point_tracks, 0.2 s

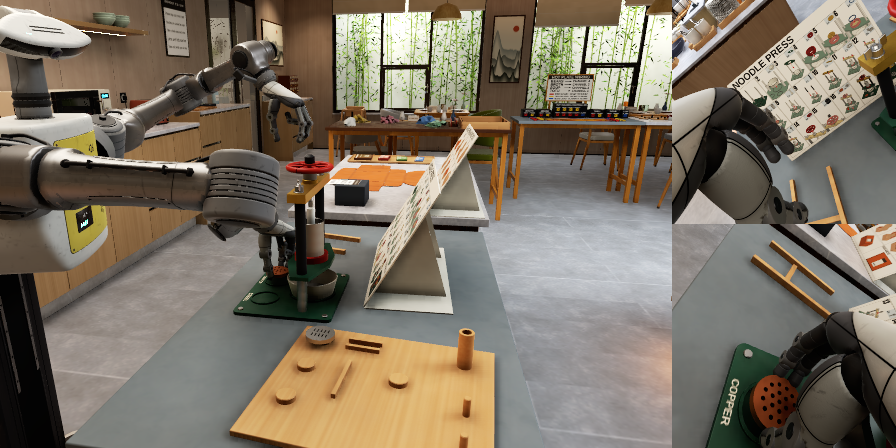R -143 108 1201, 2 95 30, 44 -28 85, 49, tips 13 17 134, 26 82 135, 7 82 135, -11 46 60. L -128 -235 1328, 1 96 29, -98 -5 20, 49, tips 13 -18 134, 25 -83 136, 7 -84 135, -11 -43 71. Base. Camera 492, -1 -96 -29
0: (273.6, 220.3, 1.165)
1: (268.6, 272.5, 1.172)
2: (283.9, 262.4, 1.231)
3: (0.013, 0.017, 0.134)
4: (0.026, 0.082, 0.135)
5: (0.007, 0.082, 0.135)
6: (-0.011, 0.046, 0.060)
10: (285.7, 89.7, 1.293)
11: (275.2, 135.6, 1.335)
12: (299.6, 136.0, 1.321)
13: (0.013, -0.018, 0.134)
14: (0.025, -0.083, 0.136)
15: (0.007, -0.084, 0.135)
16: (-0.011, -0.043, 0.071)
base: (0.000, 0.000, 0.000)

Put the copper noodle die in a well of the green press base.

0: (273.7, 220.4, 1.163)
1: (270.4, 271.5, 1.177)
2: (282.4, 263.6, 1.223)
3: (0.014, 0.029, 0.132)
4: (0.025, 0.076, 0.134)
5: (0.007, 0.076, 0.134)
10: (285.7, 89.7, 1.293)
11: (275.3, 135.5, 1.335)
12: (299.6, 136.0, 1.321)
15: (0.007, -0.084, 0.136)
16: (-0.011, -0.044, 0.070)
